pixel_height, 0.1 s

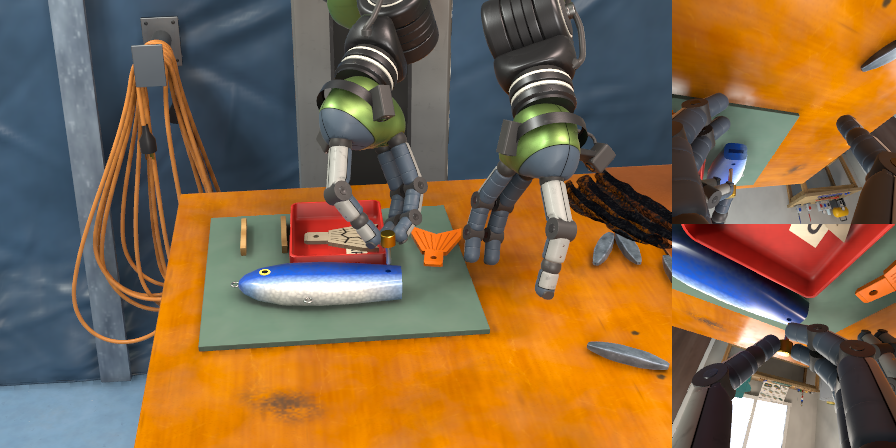R 32 446 840, 15 79 -59, 83 23 51, 6, tips 0 -12 145, 12 10 145, -12 12 146. L 155 468 807, -22 93 -30, 35 -21 -91, 100, tips 0 59 145, 12 -58 146, -12 -58 146. Camera 516, -1 46 89, 100 3 0

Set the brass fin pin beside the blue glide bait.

R381233067498500502494t500503499i500500500m500494497 L512263048500500500501t500501500i500500500m500500500
